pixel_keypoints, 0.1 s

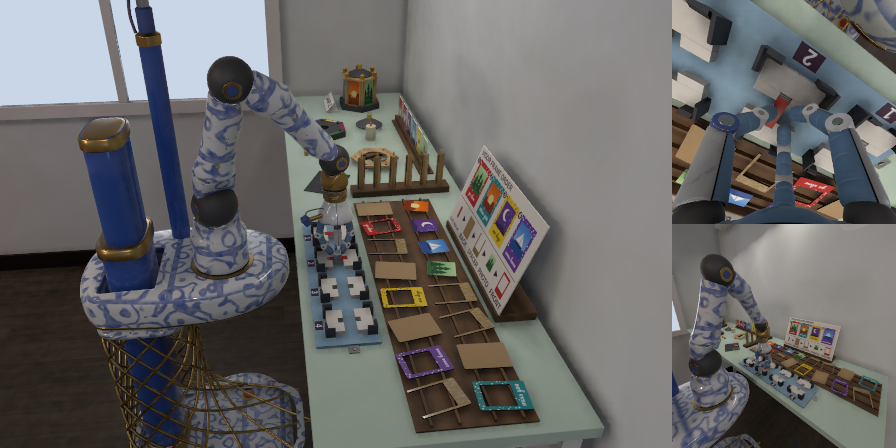R 1 70 1540, 2 89 45, -11 -44 89, 17, tips 0 -18 146, 14 8 146, -15 8 146. Base. Camera 895, 0 -85 -52

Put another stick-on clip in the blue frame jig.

R498474498500544496498531500t500500500i503502501m499500500 B500500500
